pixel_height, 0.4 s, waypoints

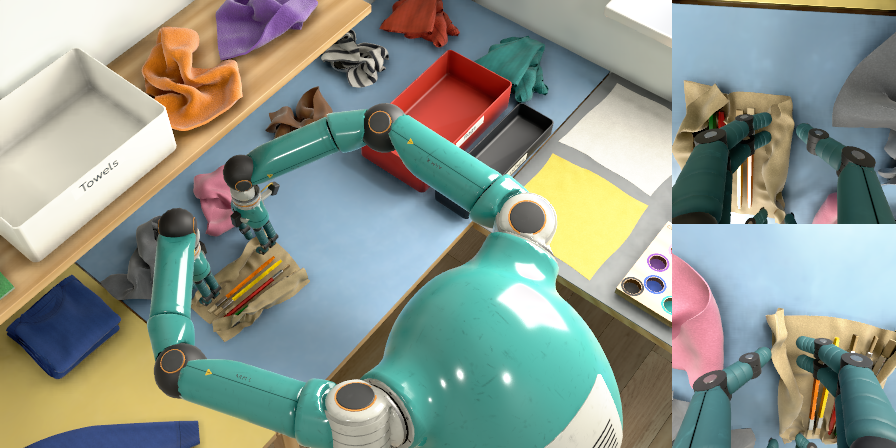R -236 1583 1063, 1 100 -1, 75 -1 -66, 27, tips 0 -23 145, 12 21 147, -12 21 147. L -350 1582 938, 1 100 0, -76 1 65, 27, tips 0 22 145, 12 -21 146, -12 -21 146. Base. Camera 1614, -3 82 57, 100 4 0

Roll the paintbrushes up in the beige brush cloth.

R255243017500501499501t500500500 L199292018500500500499t500500500i500500500m500500500
